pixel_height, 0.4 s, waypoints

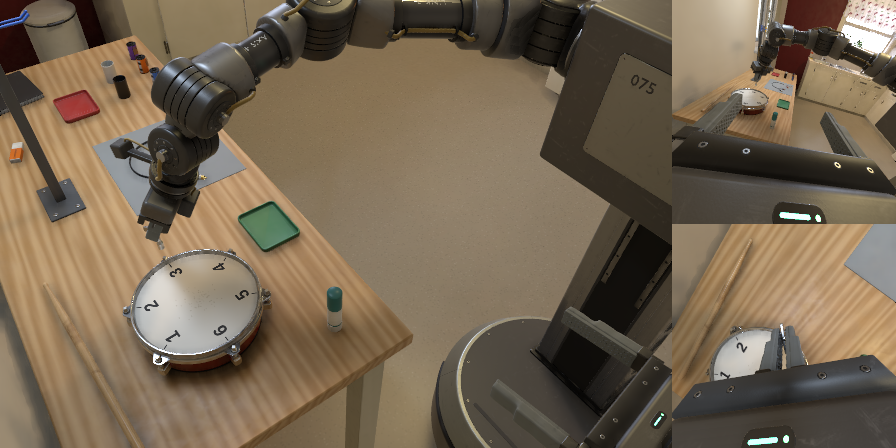R -297 672 619, -42 91 5, 11 0 99, 7. L 201 484 278, -67 7 74, 74 -2 67, 110. Camera 803, 0 73 69, 100 0 0

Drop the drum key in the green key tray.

R231195122480499499493
